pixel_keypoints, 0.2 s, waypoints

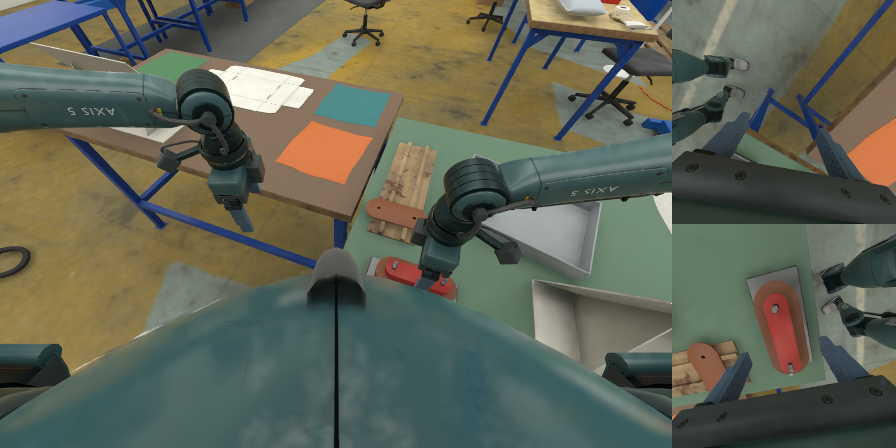R 169 78 486, 0 57 82, -36 77 -53, 88. L -166 -35 496, 0 57 82, -4 -82 57, 86. Base. Head 0 55. Camera 1420, 0 -57 -82

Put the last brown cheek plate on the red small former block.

R610505503592524502582595503 B500500500 E500500
